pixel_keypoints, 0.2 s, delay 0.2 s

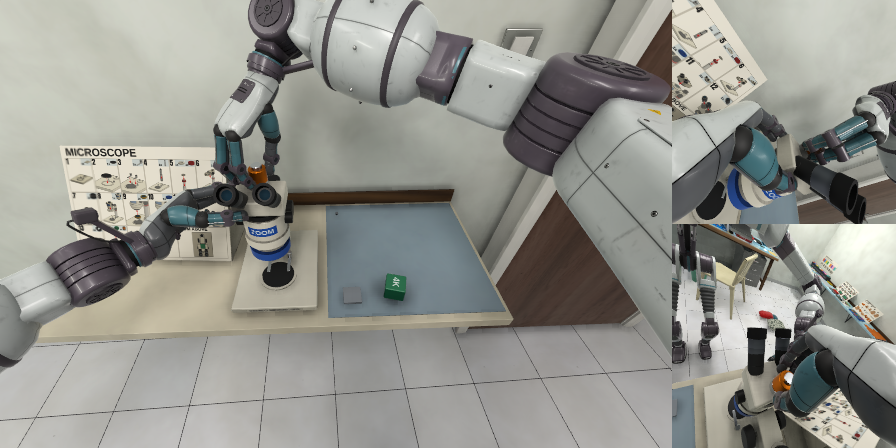R -151 -98 551, 0 74 68, -67 50 -54, 31, tips 21 31 153, 33 83 155, 9 83 155. L -194 -39 566, 98 -14 16, 21 56 -80, 74, tips 18 -20 156, 33 -111 157, 9 -118 154. Base. Head -3 43. Camera 1353, 0 -73 -68

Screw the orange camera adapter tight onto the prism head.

R407329502432417494411428510t500499500i500497500m500492500 L337482502401485514403455493t501484499i499510501m500500500 B500500500 E501500
